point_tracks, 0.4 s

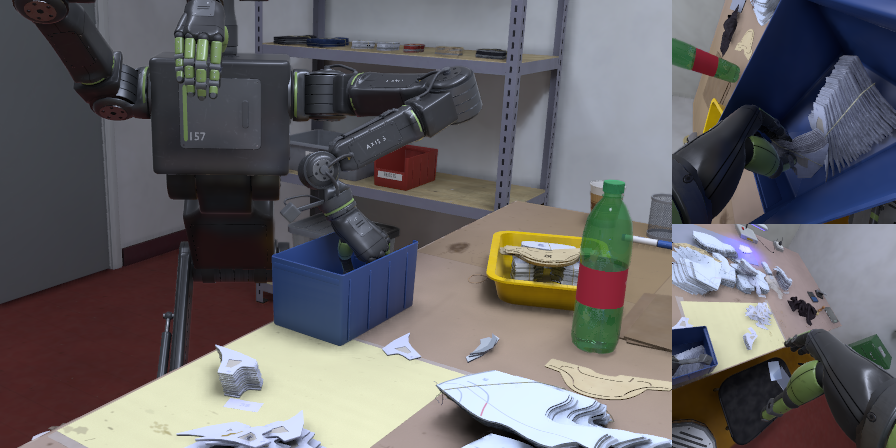R -198 -221 1292, -3 96 28, 5 29 -96, 96, tips 15 -12 123, 21 106 124, 4 106 125, -13 107 122, -28 104 102. L 46 110 1452, 1 82 57, -78 -35 51, 14, tips 15 -28 125, 21 -58 126, 4 -58 126, -12 -50 122, -27 -52 110. Camera 558, 2 -96 -28
0: (210.4, 8.4, 1.258)
1: (214.9, 81.4, 1.348)
2: (208.2, 90.2, 1.237)
3: (0.015, -0.012, 0.123)
4: (0.021, 0.106, 0.124)
5: (0.004, 0.106, 0.125)
6: (-0.013, 0.107, 0.122)
7: (-0.028, 0.104, 0.102)
10: (360.5, 229.6, 1.383)
11: (352.7, 280.0, 1.461)
12: (367.8, 287.3, 1.443)
13: (0.015, -0.028, 0.125)
14: (0.021, -0.058, 0.126)
15: (0.004, -0.058, 0.126)
16: (-0.012, -0.050, 0.122)
17: (-0.027, -0.052, 0.110)

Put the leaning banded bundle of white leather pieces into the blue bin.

0: (210.3, 8.5, 1.258)
1: (215.0, 81.5, 1.348)
2: (208.2, 90.2, 1.237)
10: (360.8, 229.6, 1.385)
11: (344.6, 275.9, 1.472)
12: (377.0, 291.5, 1.435)
13: (0.015, -0.010, 0.124)
14: (0.021, -0.084, 0.125)
15: (0.004, -0.080, 0.125)
16: (-0.013, -0.079, 0.122)
17: (-0.028, -0.083, 0.110)
